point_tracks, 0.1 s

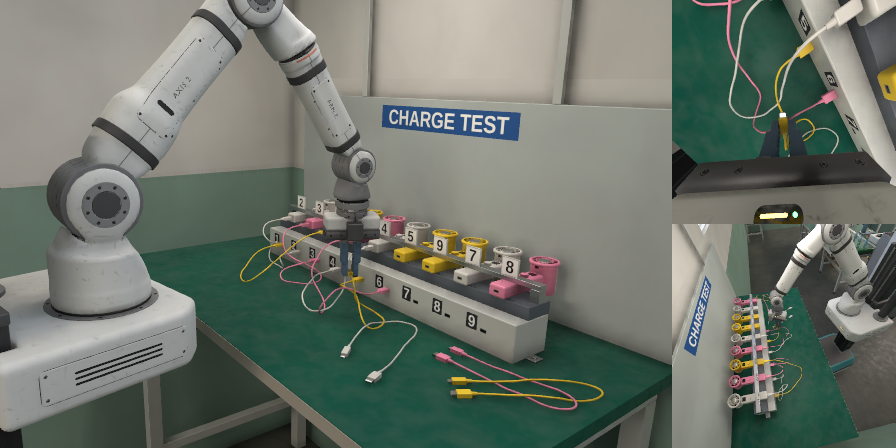R 29 96 1192, -3 96 28, 99 -2 17, 11. Base. Camera 472, 2 -97 -23
0: (350.8, 213.5, 1.158)
1: (341.4, 268.7, 1.190)
2: (356.0, 268.2, 1.195)
base: (0.000, 0.000, 0.000)

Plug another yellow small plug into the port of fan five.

0: (359.4, 209.5, 1.167)
1: (353.3, 263.9, 1.202)
2: (362.7, 264.4, 1.200)
